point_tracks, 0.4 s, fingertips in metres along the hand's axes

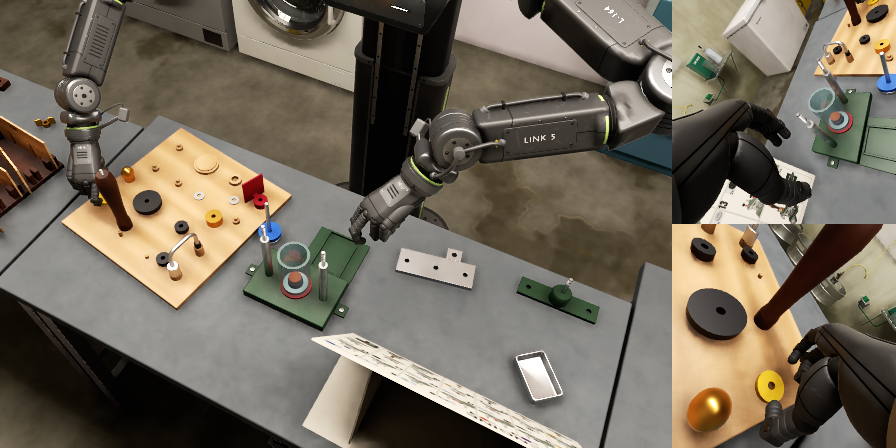R -478 -65 1216, -1 59 81, 6 81 -59, 29, tips 13 11 91, 13 68 91, 5 37 63, -8 33 56, -18 33 50. L 67 8 941, -2 59 81, 92 -31 25, 50, tips 13 -8 104, 20 -71 105, 5 -71 105, -8 -34 56, -18 -33 50. Base. Camera 985, 2 -59 -81
0: (83.1, 151.3, 1.119)
1: (104.4, 182.5, 1.230)
2: (100.3, 200.9, 1.201)
3 thumb: (0.013, 0.011, 0.091)
4 index: (0.013, 0.068, 0.091)
5 middle: (0.005, 0.037, 0.063)
6 ring: (-0.008, 0.033, 0.056)
7 little: (-0.018, 0.033, 0.050)
10: (383.7, 179.1, 0.844)
11: (396.9, 221.3, 0.950)
12: (357.3, 235.1, 0.932)
13 thumb: (0.013, -0.008, 0.104)
14 index: (0.020, -0.071, 0.105)
15 middle: (0.005, -0.071, 0.105)
16 ring: (-0.008, -0.034, 0.056)
17 little: (-0.018, -0.033, 0.050)
base: (0.000, 0.000, 0.000)

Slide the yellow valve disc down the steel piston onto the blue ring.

0: (87.4, 159.6, 1.138)
1: (107.8, 189.6, 1.250)
2: (103.9, 207.9, 1.221)
6 ring: (-0.009, 0.033, 0.056)
7 little: (-0.017, 0.033, 0.050)
10: (383.7, 179.2, 0.844)
11: (396.9, 221.4, 0.950)
12: (357.3, 235.3, 0.932)
15 middle: (0.005, -0.070, 0.105)
16 ring: (-0.008, -0.033, 0.056)
17 little: (-0.018, -0.032, 0.049)
